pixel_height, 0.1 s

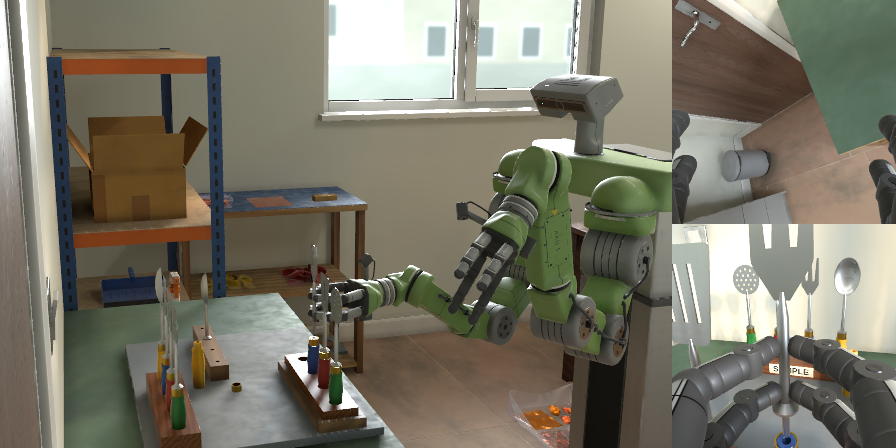R -36 546 1639, -85 0 -53, -53 0 85, 3, tips 18 -9 146, 18 10 147, -18 10 146, -18 -9 146. L 206 393 1236, -53 68 -51, 6 63 78, 126, tips 18 74 147, 18 -74 147, -18 -74 147, -18 74 147. Base. Camera 745, 0 22 97, 100 -1 0

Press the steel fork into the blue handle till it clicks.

R315306196500501500497t500507497i500490495m500491496r500509496 L467294352 B500500500
